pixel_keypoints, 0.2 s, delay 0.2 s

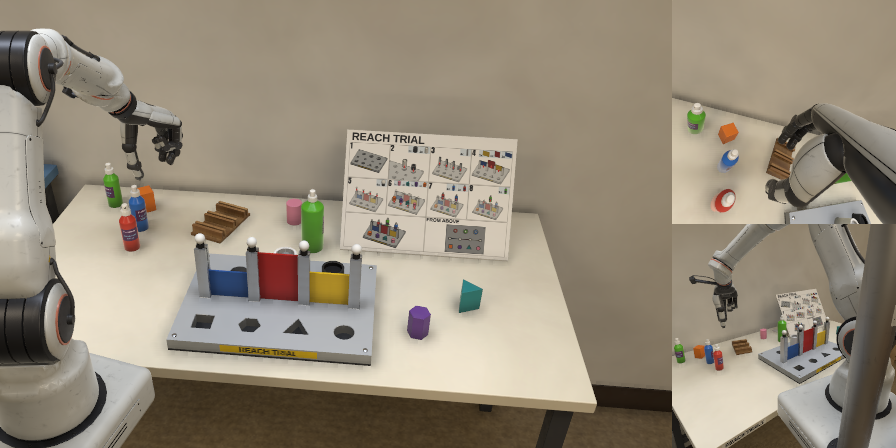R -439 -145 1566, -2 83 56, 50 -47 72, 71, tips 21 20 176, 34 112 177, 9 112 177, -14 57 93, -31 55 84. Base. Camera 1736, 2 -83 -56

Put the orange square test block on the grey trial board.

R300337553292410557323393547t500500500i500500500m500500500r500500500l500500500
